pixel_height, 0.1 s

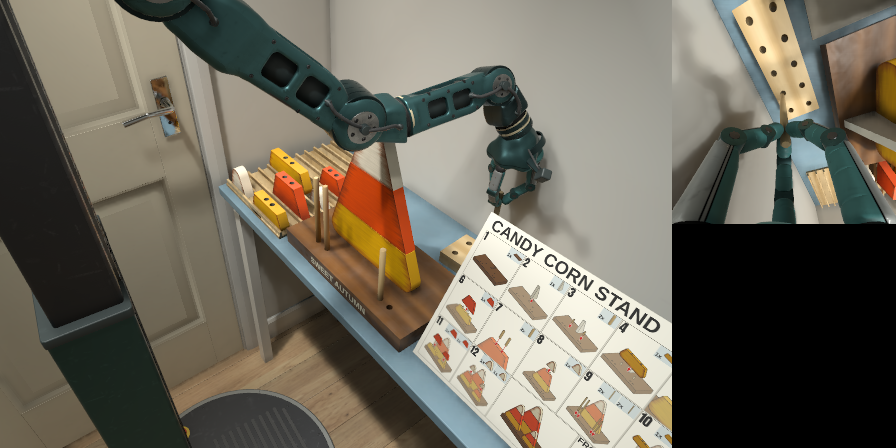R 319 594 809, -3 100 6, -97 -4 26, 5, tips 0 -9 151, 10 6 151, -10 6 151. Base. Camera 780, -1 63 78, 100 2 0

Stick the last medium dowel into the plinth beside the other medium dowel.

R497196191499500501529t500527481i465480467m535480467 B500500500
